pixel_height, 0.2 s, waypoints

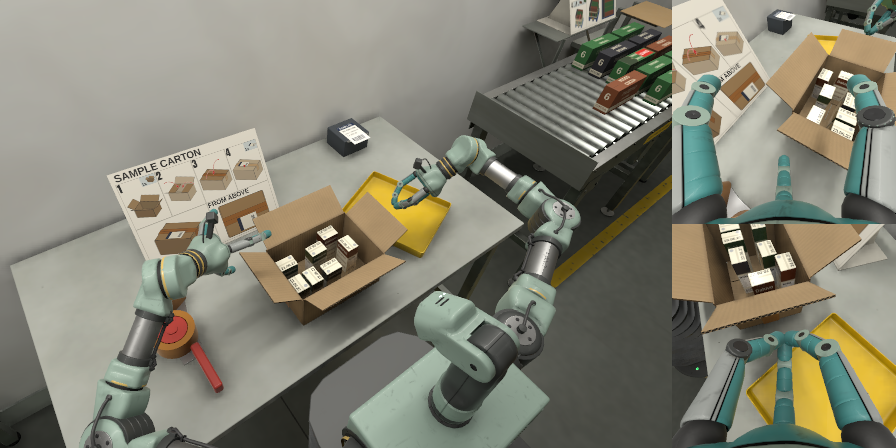R 227 839 845, -73 64 -24, 4 39 92, 0, tips 0 -7 146, 7 4 147, -6 4 147. L -187 764 628, 36 47 81, 89 -44 -14, 142, tips 0 82 147, 71 -41 147, -71 -41 147. Base. Camera 1015, 4 74 67, 100 -6 0

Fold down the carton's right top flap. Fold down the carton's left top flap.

R386214152500500500500t500503498i496498498m505498497 L250239227500500500500 B500500500
